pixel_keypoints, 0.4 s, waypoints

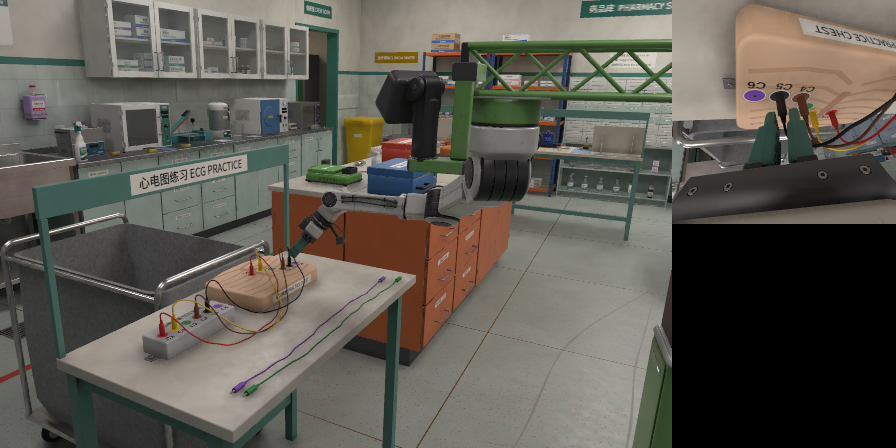R -134 90 1689, -65 73 22, -8 22 -97, 14. Base. Camera 625, 1 -96 -26

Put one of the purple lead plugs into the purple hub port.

R488466473468510475465513474 B500500500
